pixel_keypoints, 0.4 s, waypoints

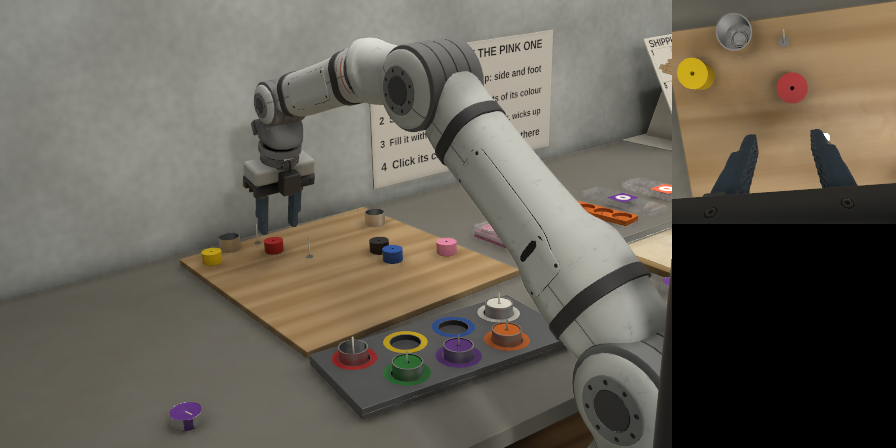R -100 -3 1308, -6 85 52, 84 -24 48, 47. Base. Camera 529, -6 -94 -35

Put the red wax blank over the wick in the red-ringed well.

R437406540417499541450487540 B500500500
